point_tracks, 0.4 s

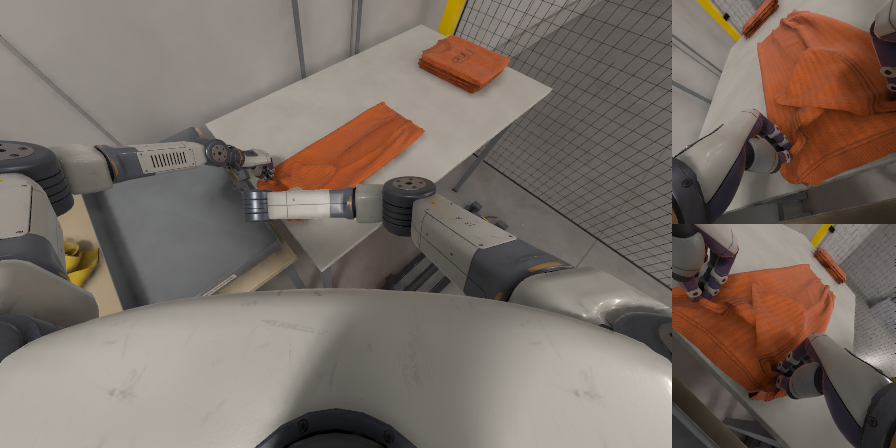R -122 -42 723, 2 43 90, 58 -74 34, 0, tips 16 38 125, 21 52 126, 3 53 126, -12 47 122, -27 49 110. L -239 -161 784, 2 44 90, -69 66 -30, 0, tips 13 -41 125, 19 -55 126, 4 -54 125, -13 -47 121, -28 -49 109. Base. Head 0 63. Camera 1463, 0 -45 -89
0: (289.9, 188.9, 0.615)
1: (295.3, 212.3, 0.720)
2: (299.3, 207.8, 0.727)
3: (0.016, 0.038, 0.125)
4: (0.021, 0.052, 0.126)
5: (0.003, 0.053, 0.126)
6: (-0.012, 0.047, 0.122)
7: (-0.027, 0.049, 0.110)
10: (255.0, 152.3, 0.676)
11: (264.4, 178.7, 0.781)
12: (268.9, 175.3, 0.787)
13: (0.013, -0.041, 0.125)
14: (0.019, -0.055, 0.126)
15: (0.004, -0.054, 0.125)
16: (-0.013, -0.047, 0.121)
17: (-0.028, -0.049, 0.109)
base: (0.000, 0.000, 0.000)
head: (0.001, 1.101)

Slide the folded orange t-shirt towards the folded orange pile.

0: (289.1, 184.4, 0.598)
1: (294.8, 209.0, 0.703)
2: (298.8, 204.5, 0.710)
3: (0.020, 0.077, 0.105)
4: (0.019, 0.029, 0.115)
5: (0.005, 0.042, 0.121)
6: (-0.013, 0.047, 0.121)
7: (-0.027, 0.050, 0.110)
10: (252.7, 147.4, 0.661)
11: (262.7, 175.0, 0.765)
12: (267.2, 171.6, 0.771)
13: (0.019, -0.076, 0.106)
14: (0.019, -0.035, 0.117)
15: (0.005, -0.044, 0.121)
head: (0.000, 1.098)
